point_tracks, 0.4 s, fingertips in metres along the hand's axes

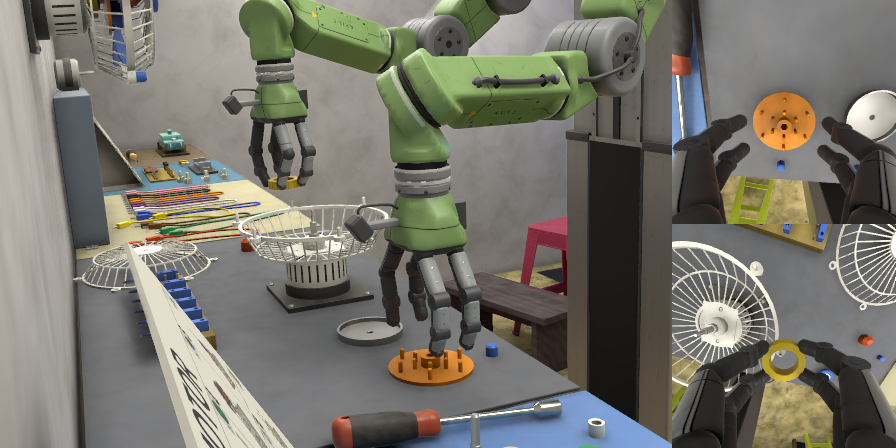R -83 -73 1232, 7 97 22, -58 -14 80, 30, tips 19 -23 146, 18 23 146, -18 23 146, -18 -24 146. L 102 112 857, 6 97 22, -38 -18 91, 83, tips 19 50 147, 18 -49 147, -18 -49 147, -18 49 146. Base. Camera 355, -7 -97 -22
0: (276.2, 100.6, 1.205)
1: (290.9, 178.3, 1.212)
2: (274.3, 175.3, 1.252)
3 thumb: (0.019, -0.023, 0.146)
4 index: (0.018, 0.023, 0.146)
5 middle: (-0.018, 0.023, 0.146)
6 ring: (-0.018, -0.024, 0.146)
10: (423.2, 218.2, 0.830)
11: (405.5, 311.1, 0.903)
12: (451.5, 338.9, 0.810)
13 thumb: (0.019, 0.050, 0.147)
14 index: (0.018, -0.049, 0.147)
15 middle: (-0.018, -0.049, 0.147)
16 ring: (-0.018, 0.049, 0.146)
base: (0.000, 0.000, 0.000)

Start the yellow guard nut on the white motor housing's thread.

0: (293.3, 102.6, 1.130)
1: (308.7, 184.3, 1.146)
2: (290.9, 183.0, 1.167)
3 thumb: (0.018, -0.012, 0.142)
4 index: (0.018, 0.006, 0.140)
5 middle: (-0.018, 0.005, 0.139)
6 ring: (-0.018, -0.005, 0.140)
10: (423.4, 218.2, 0.830)
11: (405.5, 311.0, 0.903)
12: (451.8, 339.0, 0.810)
13 thumb: (0.019, 0.050, 0.146)
